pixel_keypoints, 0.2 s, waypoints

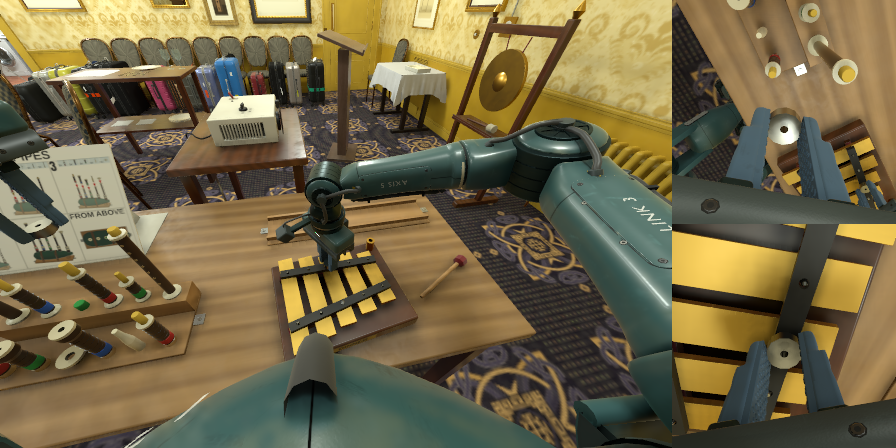R -18 86 517, 0 72 69, -66 -52 54, 23. L -351 -1 262, 0 72 69, 42 -62 66, 22. Base. Camera 503, 0 -73 -69

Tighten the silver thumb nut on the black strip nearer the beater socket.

R490498500498564495485544504 L131361565245501517225516576 B500500500
